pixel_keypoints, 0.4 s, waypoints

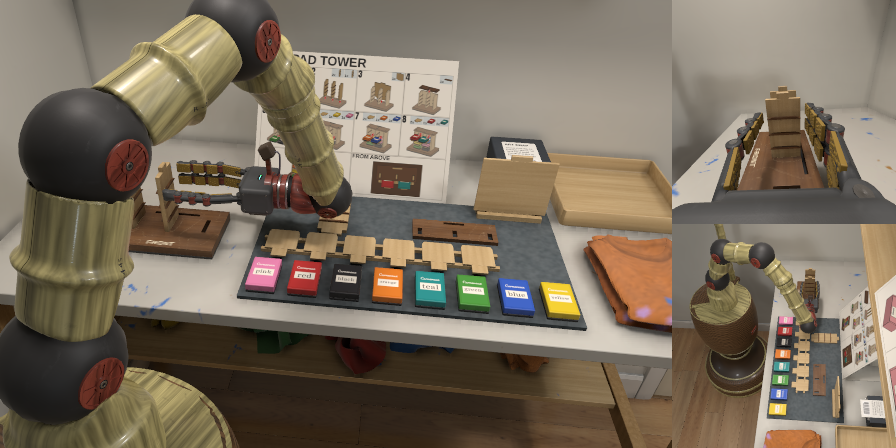R -287 -74 1039, -99 -8 8, 11 -56 82, 68. Base. Camera 662, 3 -81 -58

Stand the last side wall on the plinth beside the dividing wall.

R442432484373448519400430526 B500500500
